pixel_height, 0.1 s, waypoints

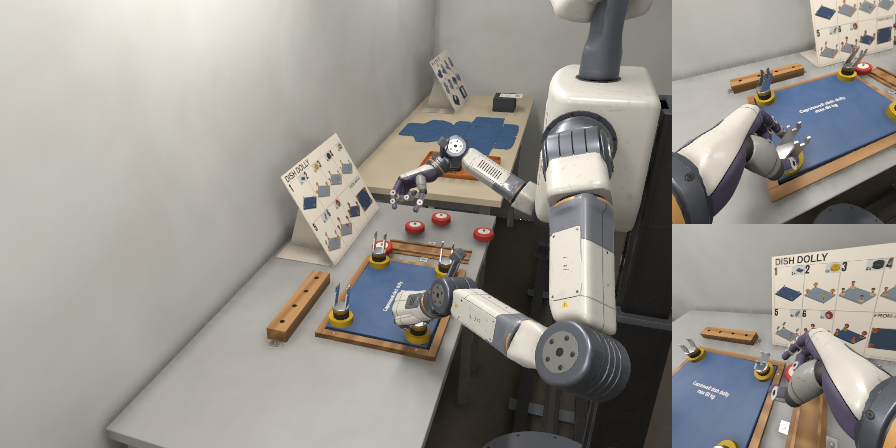R 170 683 1492, -27 71 -65, -93 -1 37, 29, tips 15 16 124, 15 77 125, 6 44 74, -10 41 66, -22 40 59. L 153 774 1082, 21 85 48, 91 1 -42, 16, tips 18 -24 124, 17 -64 124, 7 -45 62, -10 -43 56, -22 -42 51. Base. Camera 847, -2 44 90, 100 4 0

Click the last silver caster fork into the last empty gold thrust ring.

R404205164500500499501t500500500i500500500m501500500l500500500 L418314080498500498485t499481495i501515496m500500500r500500500l500500500 B500500500
